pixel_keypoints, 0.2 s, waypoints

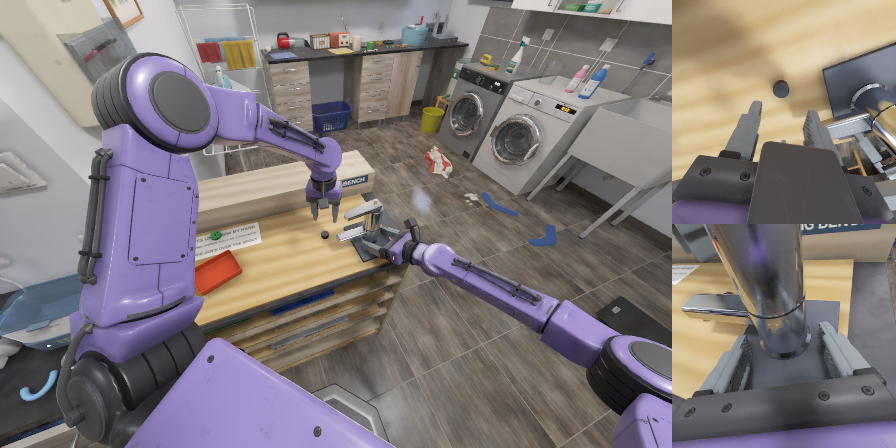R 127 45 727, -63 -23 74, 73 -51 46, 78. L -32 -25 696, 0 67 74, 99 11 -10, 51. Base. Head 26 48. Camera 610, 0 -67 -74

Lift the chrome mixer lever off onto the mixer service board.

R569540517528537518546513517 L491414431504471431482462448 B500500500
